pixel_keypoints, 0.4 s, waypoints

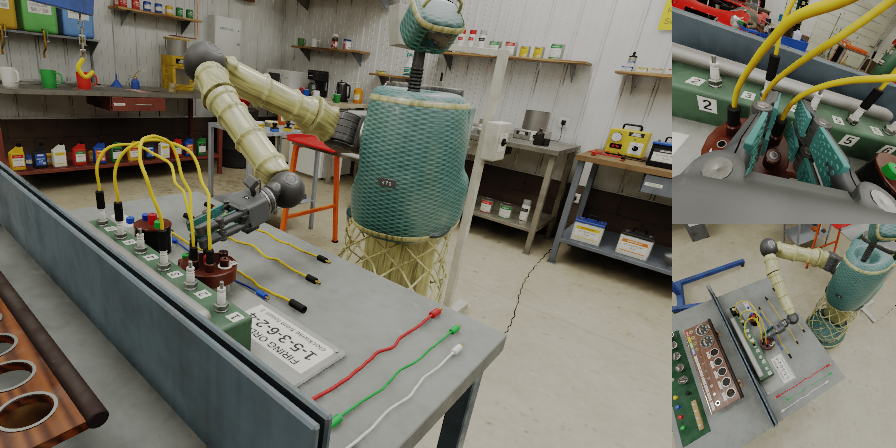R -272 16 865, -68 42 -61, -73 -31 60, 21. Base. Camera 467, 11 -93 -34

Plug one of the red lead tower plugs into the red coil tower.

R444450543408489548395480551 B500500500
